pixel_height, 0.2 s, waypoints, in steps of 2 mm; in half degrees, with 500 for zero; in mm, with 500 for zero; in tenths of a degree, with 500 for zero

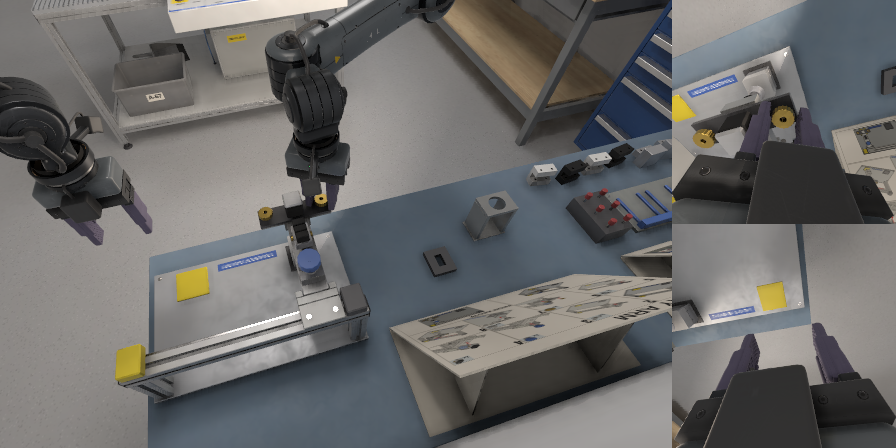R -343 454 315, 0 100 -1, -96 0 -28, 63. L -36 507 414, 0 100 0, 97 0 -23, 31. Base. Camera 1500, -1 82 57, 100 2 0

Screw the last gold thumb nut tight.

R120227523500500500501 L320198496500501500488 B500500500
